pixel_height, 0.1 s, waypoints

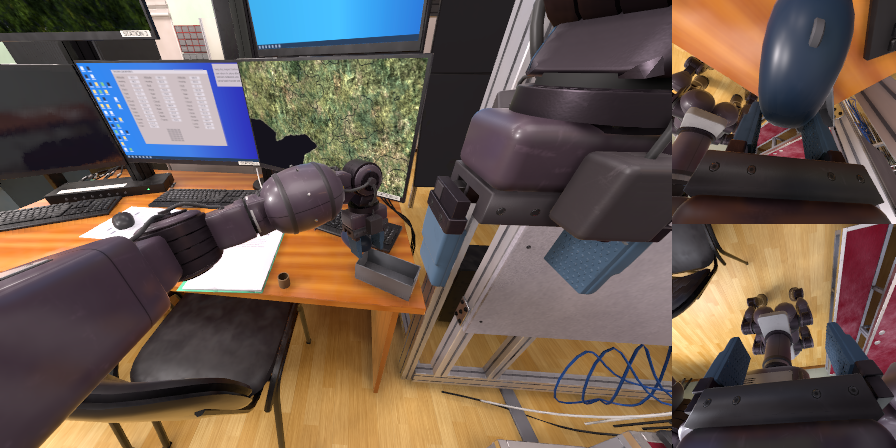R 130 123 127, 0 100 0, 100 0 -7, 94. L 76 359 423, 13 98 -14, 88 -5 47, 50. Camera 474, 0 57 82, 100 0 0

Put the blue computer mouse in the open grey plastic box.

R503260351 L378246118496482499488
